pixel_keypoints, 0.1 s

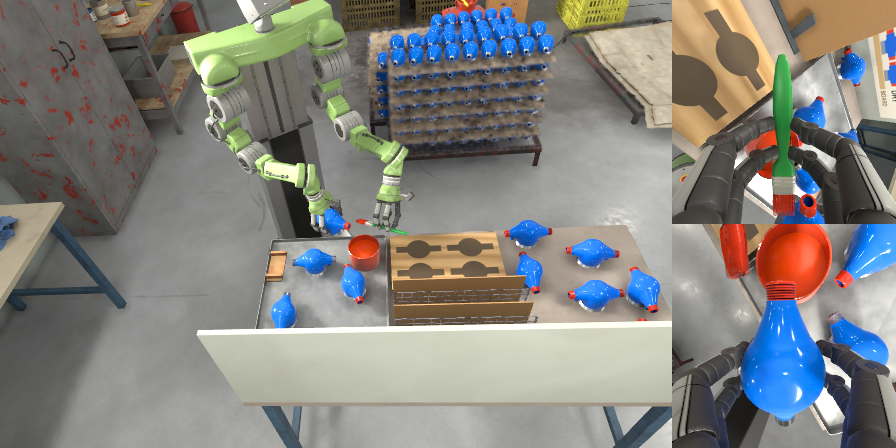R -21 -10 1712, 32 59 74, -49 77 -40, 69, tips 19 -44 146, 18 42 146, -18 41 146, -18 -43 147. L 174 10 1627, -9 97 23, -60 13 -79, 12, tips 18 12 146, 18 -16 146, -18 -11 145, -18 10 145. Base. Camera 1396, -12 -68 -73

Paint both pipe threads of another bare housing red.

R480462502496482499485505504t500535491i503448480m503449480r503555479 L553453497548504499551503493t500468480i500546467m500544467r500458469 B500500500
